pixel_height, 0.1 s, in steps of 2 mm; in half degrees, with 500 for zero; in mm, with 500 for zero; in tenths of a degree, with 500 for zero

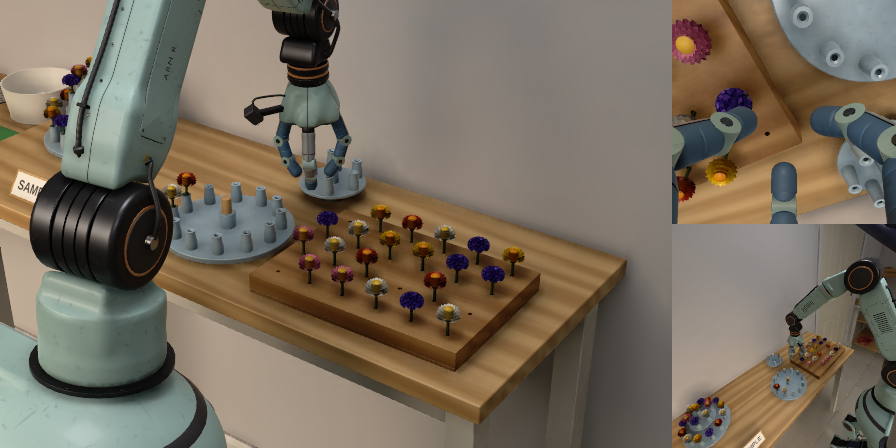R -41 743 1510, 2 100 2, 5 -2 100, 39, tips 0 -28 146, 24 14 147, -24 14 147. Base. Camera 1713, 0 48 88, 100 1 0

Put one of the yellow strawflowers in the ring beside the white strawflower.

R344172486499500500500t500499500i501500500m500500500 B500500500
